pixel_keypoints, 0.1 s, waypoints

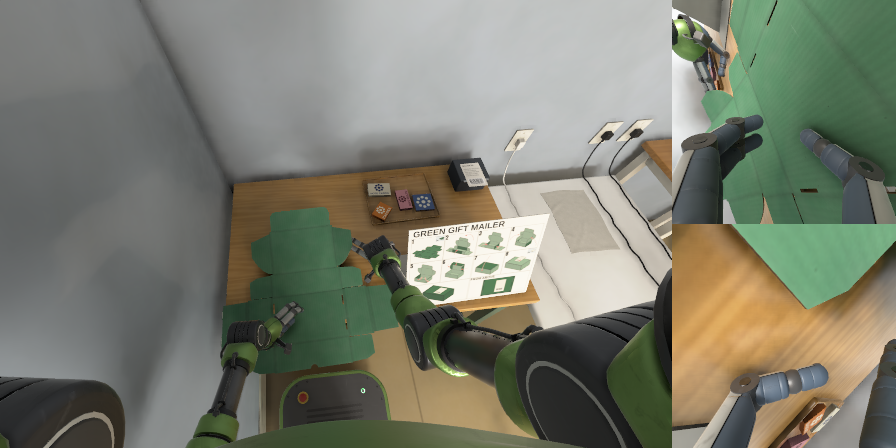R 122 124 1121, -25 1 97, -77 -60 -20, 59, tips 0 27 115, 12 103 129, -12 104 128. L -133 289 976, 51 -19 84, -40 81 43, 40, tips 0 26 144, 12 -31 147, -12 -31 147. Base. Camera 1023, 0 -51 -86

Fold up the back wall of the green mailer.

R545546494540554495520537489t500500500i500504496m500500500 L431661508453645511461620502t500520502i500500500m500500500 B500500500
